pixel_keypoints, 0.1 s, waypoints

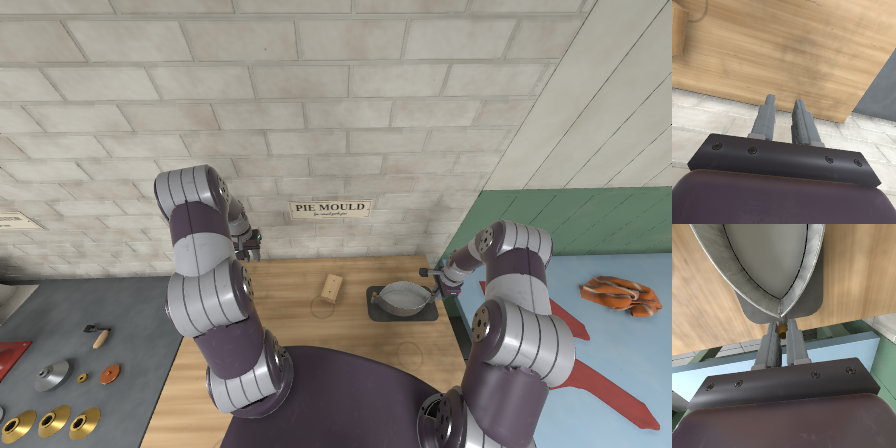R 377 261 834, 0 67 74, 0 -74 67, 13. L -295 118 795, 0 68 73, -100 7 -6, 26. Base. Camera 1709, 0 -68 -74

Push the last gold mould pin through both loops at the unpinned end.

R612579501602612495597595506 L406516500 B500500500
